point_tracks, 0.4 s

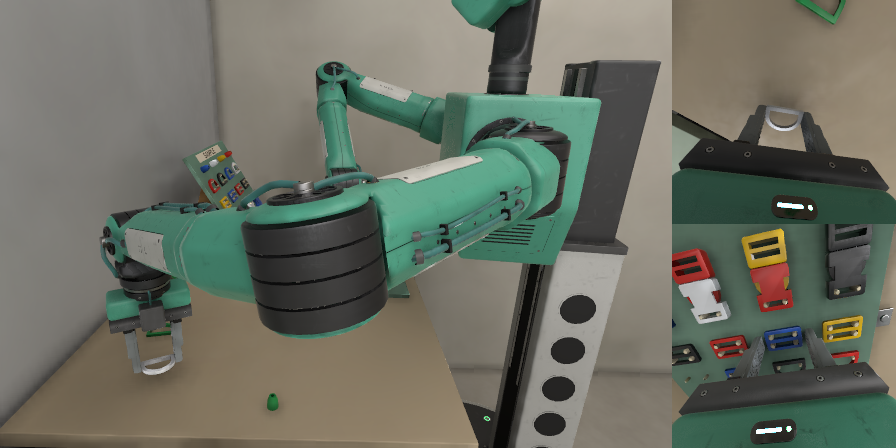R 14 102 1021, -2 95 33, -1 33 -95, 57. L -282 211 642, -3 95 33, 88 -13 45, 49. Base. Camera 453, 2 -94 -33
0: (341.6, 218.4, 0.982)
1: (340.4, 257.4, 1.057)
2: (340.5, 270.3, 0.984)
10: (147.0, 288.9, 0.602)
11: (179.6, 350.6, 0.657)
12: (132.4, 362.9, 0.626)
base: (0.000, 0.000, 0.000)

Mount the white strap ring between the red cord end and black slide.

0: (342.3, 205.6, 0.974)
1: (340.9, 245.9, 1.049)
2: (341.1, 258.0, 0.976)
10: (187.6, 246.9, 0.666)
11: (211.7, 308.9, 0.713)
12: (175.8, 312.6, 0.698)
